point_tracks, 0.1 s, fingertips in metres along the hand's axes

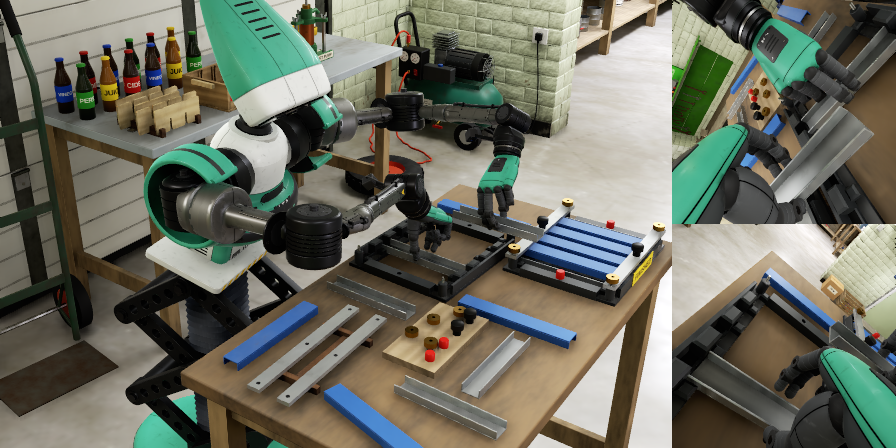R 191 56 1878, 1 89 46, 64 -36 68, 38, tips 15 20 124, 24 73 125, 7 74 125, -10 40 66, -21 39 59. L 350 -9 1860, 22 94 27, 63 -35 69, 30, tips 18 -24 124, 24 -69 126, 5 -68 125, -10 -43 56, -22 -41 51. Base. Camera 940, 0 -89 -45
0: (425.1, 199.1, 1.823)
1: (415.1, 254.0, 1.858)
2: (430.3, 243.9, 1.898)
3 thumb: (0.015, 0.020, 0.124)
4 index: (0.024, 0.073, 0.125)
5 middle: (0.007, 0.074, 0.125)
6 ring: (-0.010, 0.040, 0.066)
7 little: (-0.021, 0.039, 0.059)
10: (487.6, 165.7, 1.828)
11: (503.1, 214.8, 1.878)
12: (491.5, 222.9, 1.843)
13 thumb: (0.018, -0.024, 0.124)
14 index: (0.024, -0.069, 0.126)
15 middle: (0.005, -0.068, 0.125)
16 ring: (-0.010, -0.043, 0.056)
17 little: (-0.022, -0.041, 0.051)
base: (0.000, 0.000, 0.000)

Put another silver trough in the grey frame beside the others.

0: (425.8, 184.9, 1.800)
1: (415.5, 241.2, 1.833)
2: (432.2, 230.3, 1.876)
3 thumb: (0.015, 0.017, 0.124)
4 index: (0.024, 0.076, 0.125)
5 middle: (0.007, 0.076, 0.125)
10: (480.5, 166.0, 1.832)
11: (494.6, 216.2, 1.877)
12: (486.3, 221.9, 1.852)
13 thumb: (0.020, -0.053, 0.114)
14 index: (0.022, -0.053, 0.121)
15 middle: (0.005, -0.056, 0.120)
16 ring: (-0.011, -0.043, 0.056)
17 little: (-0.021, -0.041, 0.052)
